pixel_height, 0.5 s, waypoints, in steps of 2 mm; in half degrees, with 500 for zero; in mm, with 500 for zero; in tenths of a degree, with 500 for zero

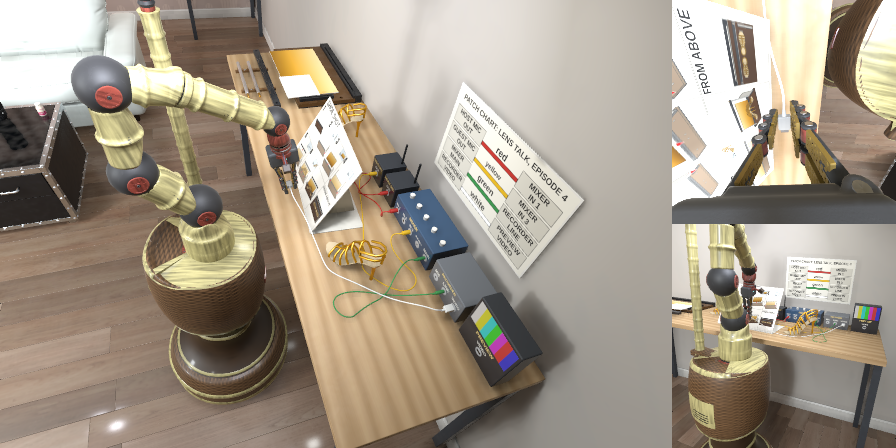R -86 883 939, 12 98 14, -94 16 -30, 20. Base. Camera 1854, 6 75 66, 100 -8 0

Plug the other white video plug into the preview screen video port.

R305190539497546479480 B500500500
